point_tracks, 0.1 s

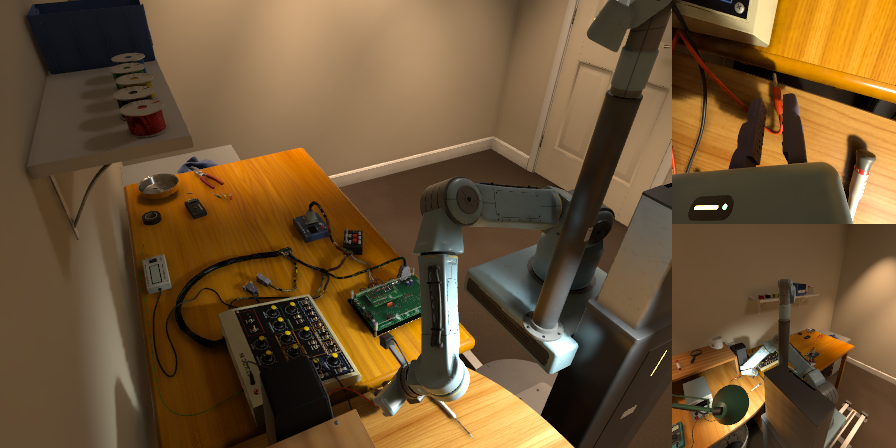R 109 356 990, -45 41 79, 65 -46 61, 18. Camera 896, -2 -81 -58
0: (417.7, 377.9, 0.895)
1: (379.9, 391.7, 0.978)
2: (390.0, 379.9, 1.002)

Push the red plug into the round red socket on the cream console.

0: (415.3, 377.5, 0.898)
1: (378.3, 392.1, 0.981)
2: (388.3, 380.1, 1.004)
